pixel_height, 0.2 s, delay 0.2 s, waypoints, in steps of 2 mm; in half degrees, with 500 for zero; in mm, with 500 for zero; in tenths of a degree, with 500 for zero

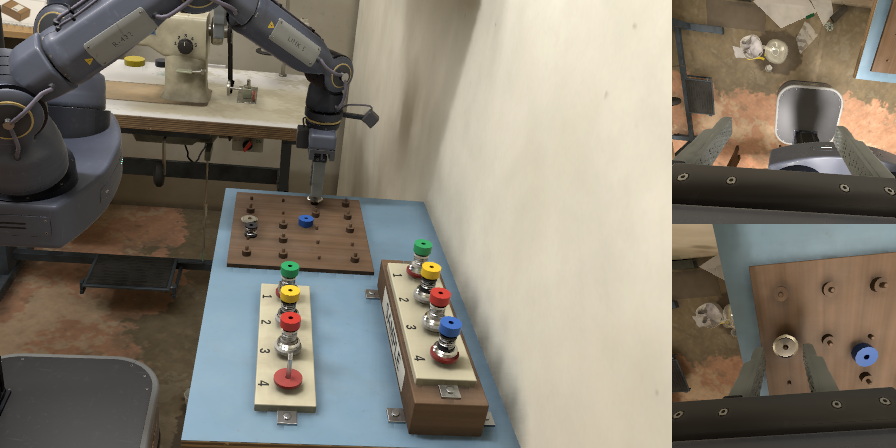R 21 554 1230, -1 100 0, 6 0 -100, 40. L -201 327 1465, 0 100 0, 9 0 -100, 110. Base. Camera 1451, 5 46 89, 99 -11 0

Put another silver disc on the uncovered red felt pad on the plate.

R315185448500500500500 L220025562500500500500 B500500500
